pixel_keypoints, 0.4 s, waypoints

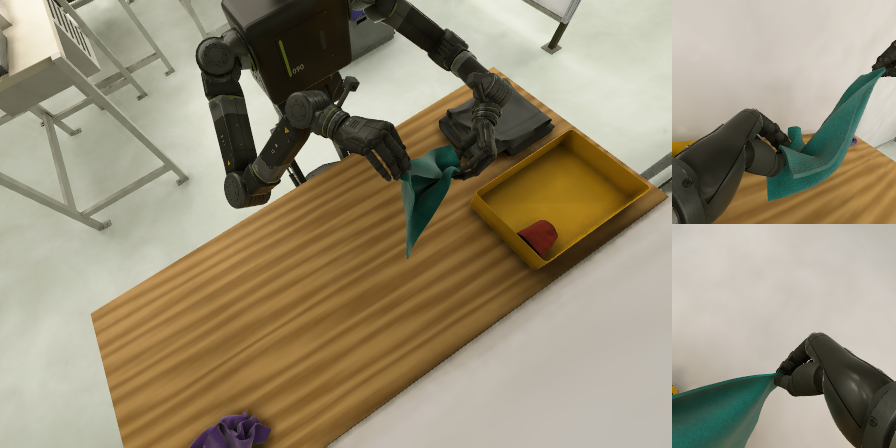R 129 -112 607, 69 65 32, 40 3 -92, 0, tips 15 39 125, 18 52 126, 4 51 125, -12 47 122, -27 49 109. L 293 -135 784, -66 67 34, -36 -68 64, 2, tips 11 -41 123, 20 -56 125, 3 -59 127, -13 -49 121, -28 -51 109. Base. Camera 1786, -14 -40 -91

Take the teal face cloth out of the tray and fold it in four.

R525342500t504530487i502482492m500492496r500500500l500501500 L656362500611409512623426488t504523501i501483500m501487498r499474501l499474501 B500500500
